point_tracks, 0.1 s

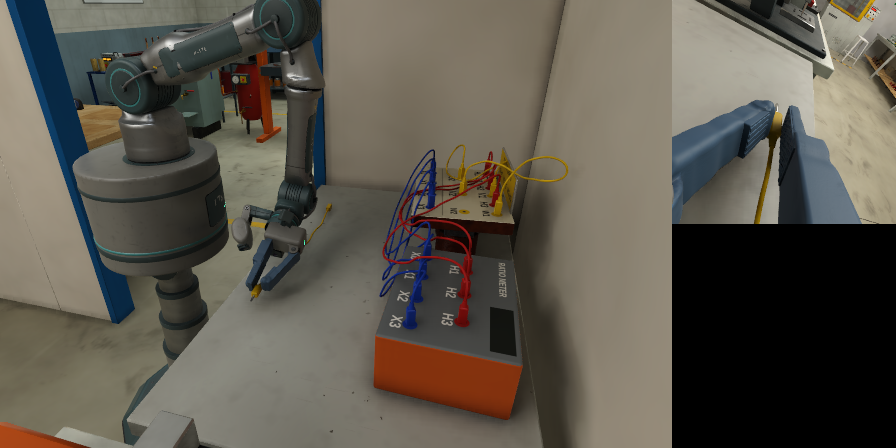R -161 117 837, -28 73 -62, -96 -24 15, 11. Base. Camera 532, -2 -89 -46
0: (276.3, 236.5, 0.912)
1: (261.3, 284.1, 0.835)
2: (246.7, 280.0, 0.840)
base: (0.000, 0.000, 0.000)

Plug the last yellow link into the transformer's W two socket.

0: (293.5, 219.6, 0.894)
1: (270.8, 264.5, 0.820)
2: (261.6, 261.3, 0.825)
